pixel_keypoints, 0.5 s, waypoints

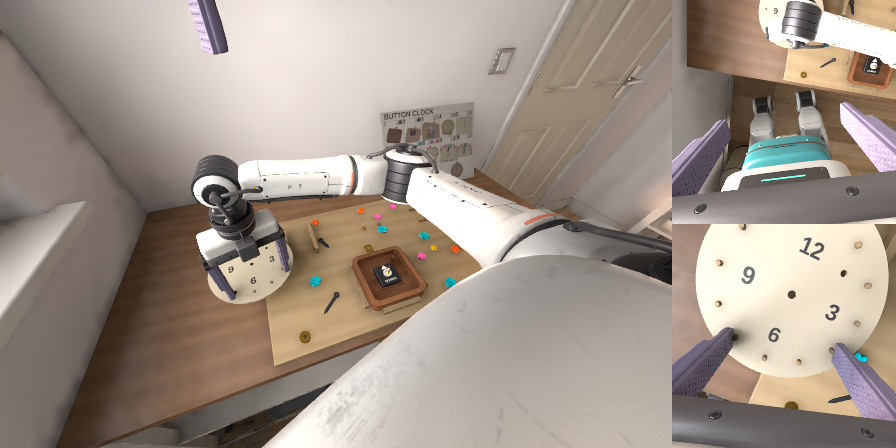R -174 123 507, -1 71 70, 83 -39 40, 115. L -139 -98 117, 0 72 70, 80 -42 43, 128. Base. Camera 542, 0 -72 -70

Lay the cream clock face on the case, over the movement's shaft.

R513514468486591475533551470 L036016495380208499079234497 B500500500
